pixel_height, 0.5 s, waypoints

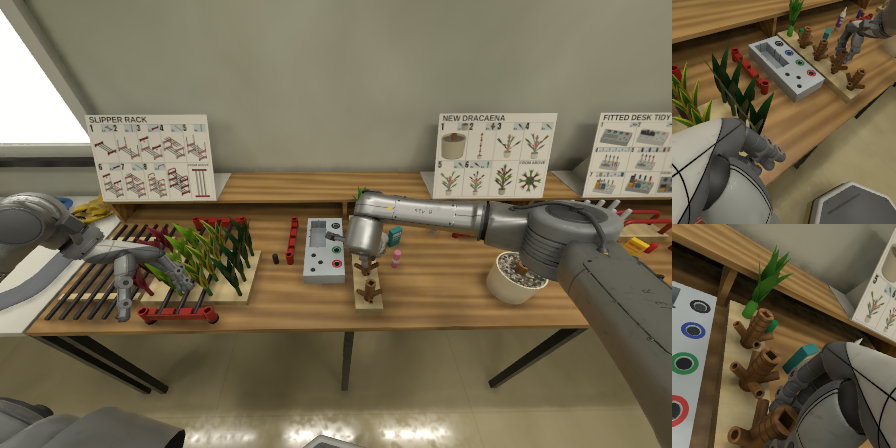R 99 605 484, 0 100 0, 49 0 87, 20, tips 15 31 134, 26 69 136, 7 66 135, -11 44 67. L -356 460 269, 38 72 -59, -37 -46 -80, 104, tips 9 10 133, 25 -112 135, 7 -113 135, -11 -113 131. Base. Camera 714, 0 69 73, 100 0 0

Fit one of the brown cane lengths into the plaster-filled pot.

R373249152500500501485t501513497i498491498m500496498r500501495 L158297254
